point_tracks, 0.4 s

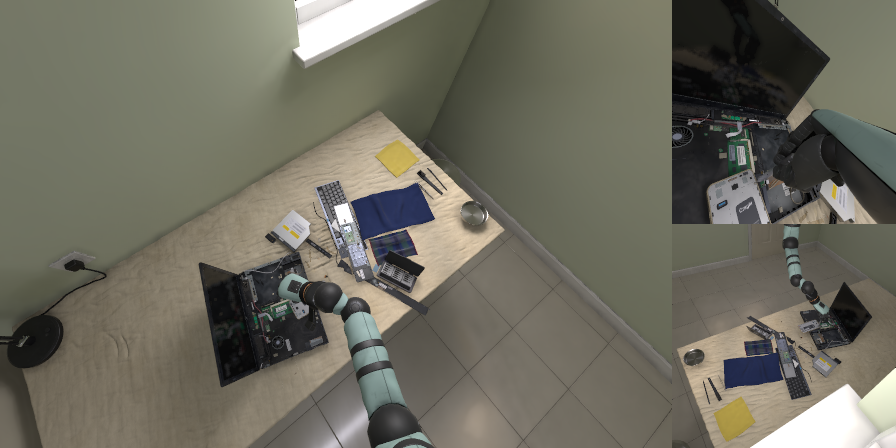R -147 235 877, -8 35 93, -94 -34 4, 0, tips 15 39 124, 21 53 126, 5 50 124, -12 43 55, -28 40 51. Base. Camera 1777, 0 -38 -93
0: (287.3, 290.3, 0.765)
1: (293.2, 295.5, 0.877)
2: (287.5, 293.3, 0.878)
3: (0.015, 0.039, 0.124)
4: (0.021, 0.053, 0.126)
5: (0.005, 0.050, 0.124)
6: (-0.012, 0.043, 0.055)
7: (-0.028, 0.040, 0.051)
base: (0.000, 0.000, 0.000)

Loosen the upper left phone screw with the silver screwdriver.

0: (288.8, 290.8, 0.768)
1: (294.3, 295.2, 0.880)
2: (288.2, 295.9, 0.877)
3: (0.016, 0.054, 0.118)
4: (0.020, 0.042, 0.121)
5: (0.005, 0.046, 0.122)
6: (-0.012, 0.042, 0.056)
7: (-0.027, 0.040, 0.051)
